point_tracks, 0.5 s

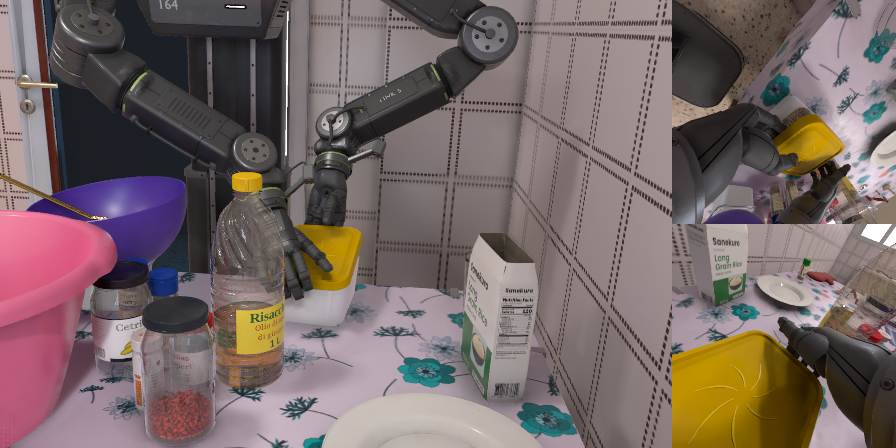R -45 90 905, 32 89 33, 13 30 -94, 0, tips 54 80 67, 19 68 87, 5 70 93, -11 66 88, -27 58 76. L -14 6 1003, -18 45 -87, 0 -89 -46, 14, tips 13 -26 104, 20 -53 105, 5 -53 105, -8 -34 55, -18 -32 50. Camera 1194, 3 -95 -30
0: (273.1, 210.7, 0.865)
1: (302.5, 283.5, 0.914)
2: (303.7, 289.0, 0.895)
3: (0.054, 0.080, 0.067)
4: (0.019, 0.068, 0.087)
5: (0.005, 0.070, 0.093)
6: (-0.011, 0.066, 0.088)
7: (-0.027, 0.058, 0.076)
10: (339.4, 195.3, 1.108)
11: (326.0, 217.0, 0.996)
12: (326.0, 236.2, 1.011)
13: (0.013, -0.026, 0.104)
14: (0.020, -0.053, 0.105)
15: (0.005, -0.053, 0.105)
16: (-0.008, -0.034, 0.055)
17: (-0.018, -0.032, 0.050)

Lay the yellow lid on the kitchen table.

0: (271.7, 194.3, 0.852)
1: (301.5, 269.0, 0.901)
2: (302.7, 274.4, 0.882)
3: (0.054, 0.081, 0.067)
4: (0.019, 0.068, 0.088)
7: (-0.027, 0.057, 0.076)
10: (339.6, 198.3, 1.110)
11: (326.2, 223.2, 1.000)
12: (326.2, 236.5, 1.011)
13: (0.013, -0.031, 0.104)
14: (0.020, -0.046, 0.105)
15: (0.005, -0.044, 0.105)
16: (-0.008, -0.034, 0.056)
17: (-0.018, -0.032, 0.051)
